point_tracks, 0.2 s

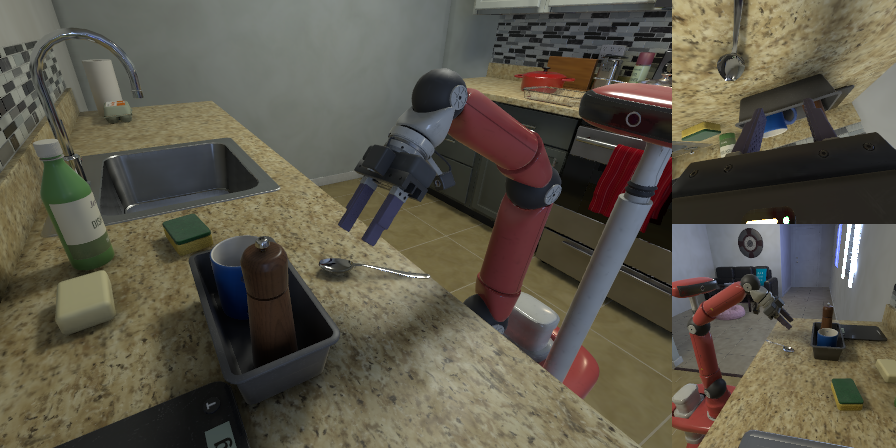R 33 7 506, -52 85 -1, 52 31 -80, 51. Camera 1279, 0 -87 -49
0: (401.0, 156.8, 0.507)
1: (344.6, 220.1, 0.535)
2: (372.9, 235.9, 0.478)

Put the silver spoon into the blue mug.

0: (413.7, 159.4, 0.502)
1: (365.9, 223.2, 0.554)
2: (381.0, 238.8, 0.506)
